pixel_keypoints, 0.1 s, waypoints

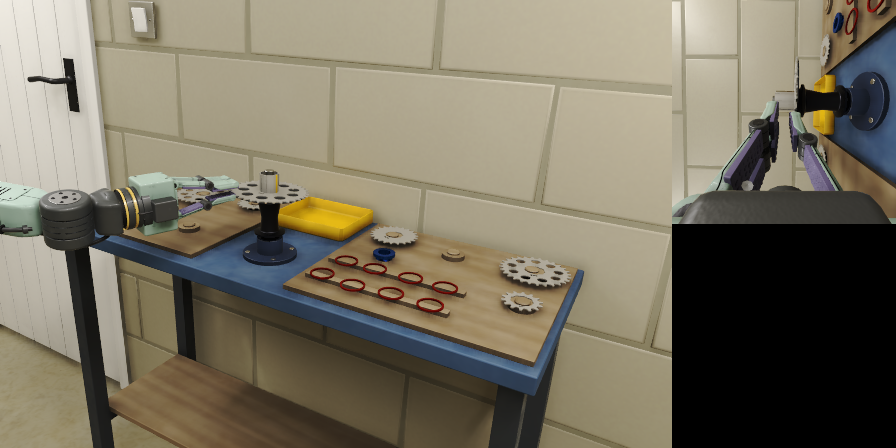R -188 -56 950, 79 -20 57, -2 93 36, 12. Base. Camera 424, 3 -94 -35

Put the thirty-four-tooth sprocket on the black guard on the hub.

R310467486379417481382475495 B500500500
